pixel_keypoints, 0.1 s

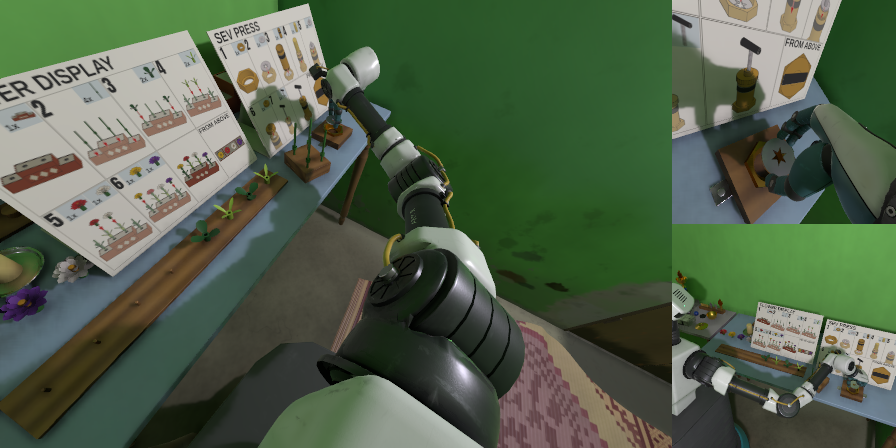R -4 -337 778, -17 56 81, -12 -83 54, 46, tips 15 16 125, 24 77 125, 6 77 125, -10 42 59, -21 41 54. Base. Head -56 47. Camera 490, 17 -58 -80

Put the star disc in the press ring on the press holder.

R505287505499352510496337499t501506499i500497500m500498500r500500500l500500500 B500500500
